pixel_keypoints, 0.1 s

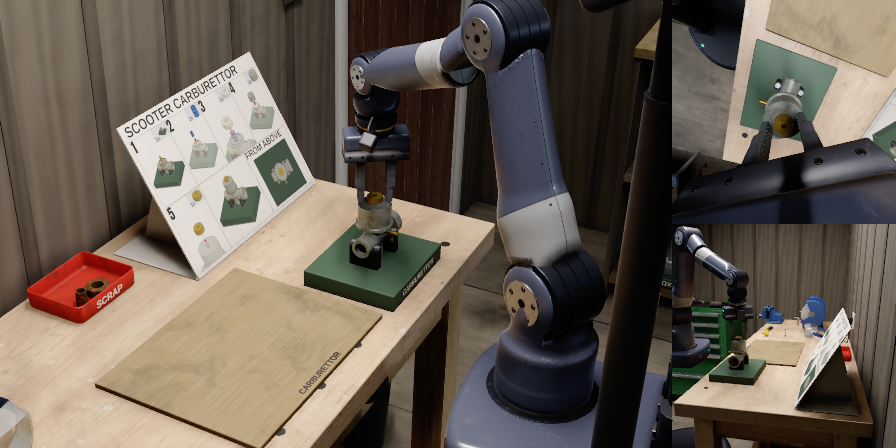R 67 -51 1820, 0 87 49, -99 6 -9, 37. Base. Camera 1017, 0 -87 -50

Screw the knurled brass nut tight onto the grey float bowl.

R539360500550451502525456498 B500500500
